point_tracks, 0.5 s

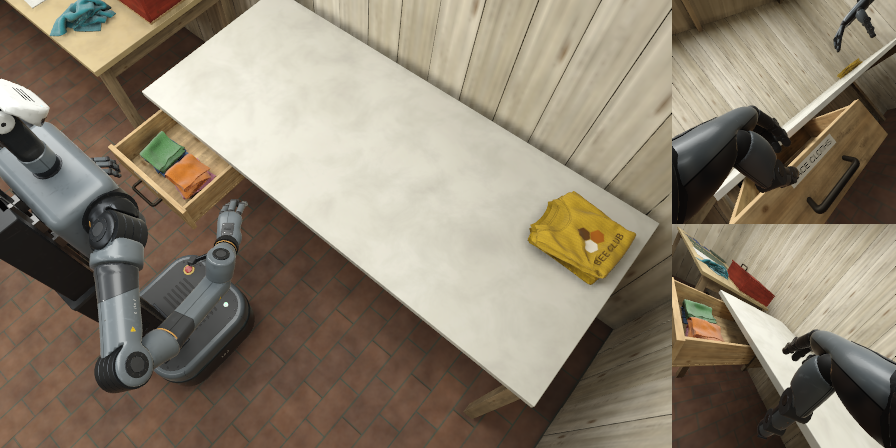R -304 1 1470, 5 2 100, 0 -100 2, 96, tips 17 -12 122, 29 105 123, 6 107 124, -18 107 121. L -762 -160 1696, 65 10 75, -67 54 51, 32, tips 17 -22 123, 26 -70 125, 6 -71 125, -15 -71 121. Base. Camera 2230, -4 -44 -90
0: (221.0, 222.9, 1.350)
1: (232.4, 243.1, 1.469)
2: (232.6, 204.0, 1.471)
3: (0.017, -0.012, 0.122)
4: (0.029, 0.105, 0.123)
5: (0.006, 0.107, 0.124)
6: (-0.018, 0.107, 0.121)
10: (75.6, 169.9, 1.606)
11: (109.0, 180.7, 1.709)
12: (115.6, 171.8, 1.682)
13: (0.017, -0.022, 0.123)
14: (0.026, -0.070, 0.125)
15: (0.006, -0.071, 0.125)
16: (-0.015, -0.071, 0.121)
base: (0.000, 0.000, 0.000)

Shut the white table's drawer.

0: (221.4, 223.1, 1.351)
1: (232.6, 243.4, 1.470)
2: (233.0, 204.4, 1.472)
4: (0.029, 0.106, 0.123)
10: (75.6, 169.9, 1.606)
11: (109.0, 180.6, 1.709)
12: (115.7, 171.8, 1.683)
